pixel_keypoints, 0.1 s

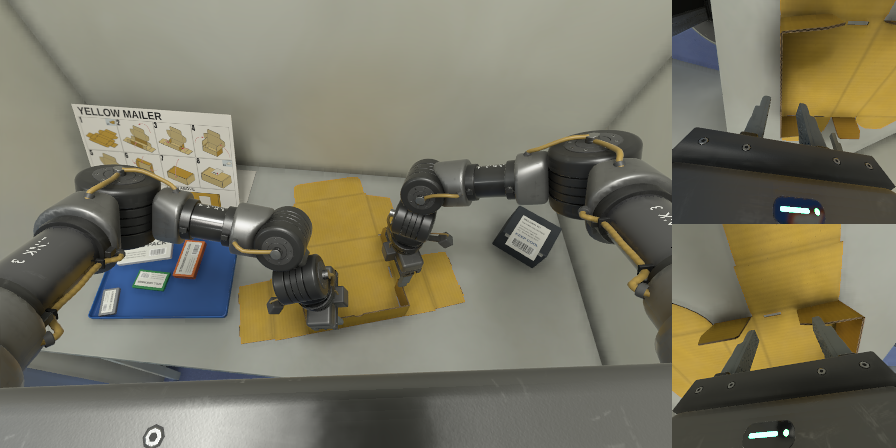R 150 106 811, 0 54 84, 22 82 -53, 75. L 3 184 706, 29 46 84, 1 -88 47, 37. Base. Camera 826, 0 -52 -85

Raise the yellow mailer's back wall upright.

R569533508553541510567596507 L506607536521610530526648528 B500500500
